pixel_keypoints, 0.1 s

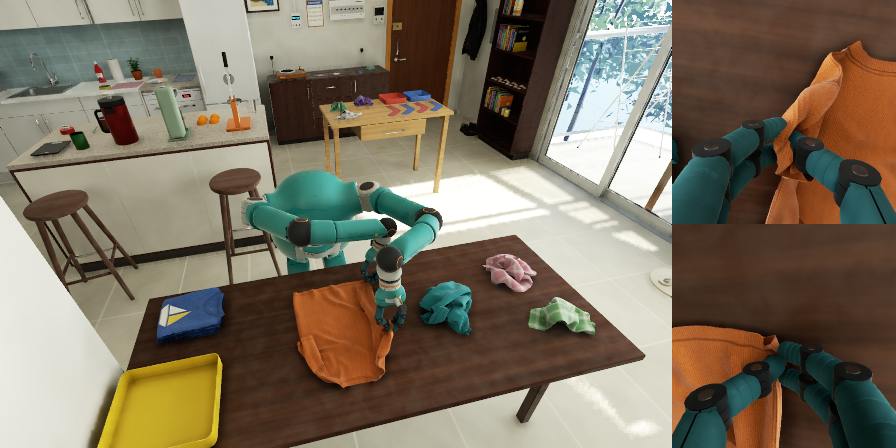R 130 208 1308, -19 83 52, 96 5 28, 0, tips 0 -8 146, 12 3 147, -12 2 147. L 165 305 1034, 8 90 43, -96 20 -22, 0, tips 0 7 147, 12 -6 148, -12 -8 147. Base. Camera 959, -5 -82 -58

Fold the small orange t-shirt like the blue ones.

R542543501530580500538580502t500513494i500489495m500490495 L560603508557652507563649508t500485493i500512494m500511495 B500500500
